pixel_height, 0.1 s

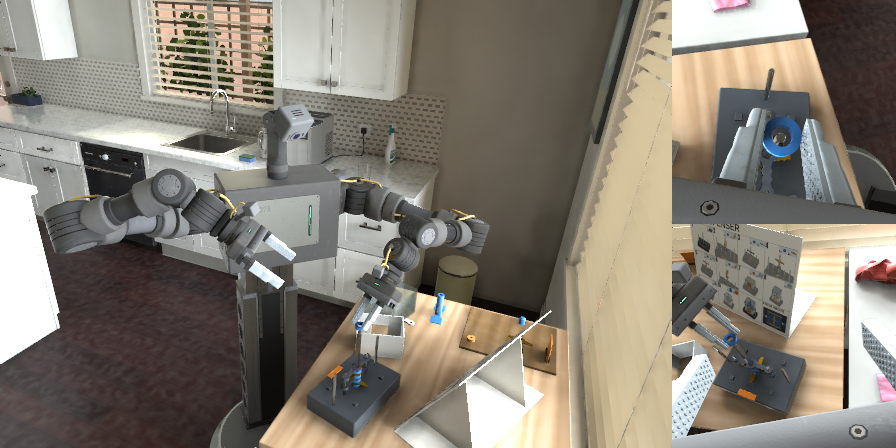R -94 527 898, 81 58 -11, -13 0 -99, 110. L 94 751 1013, -50 74 -46, -68 0 74, 27. Base. Camera 1016, 2 42 91, 100 -4 0

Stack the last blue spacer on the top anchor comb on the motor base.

R283266490 L359325254500500500494
